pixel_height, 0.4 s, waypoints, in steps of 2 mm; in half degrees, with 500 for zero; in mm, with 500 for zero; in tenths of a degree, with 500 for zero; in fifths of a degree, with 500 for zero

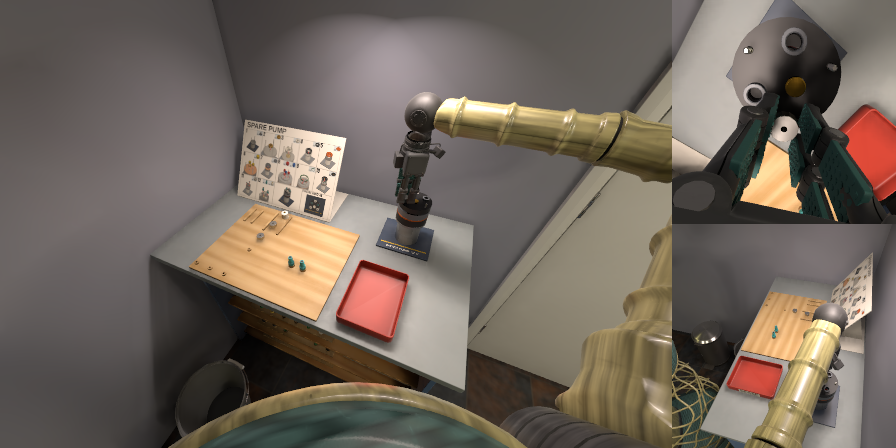R 202 445 606, 0 100 0, -3 0 -100, 22. Base. Head -13 43. Camera 1521, 0 68 73, 100 0 0

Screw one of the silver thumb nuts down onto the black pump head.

R404193538500515500510 B500500500
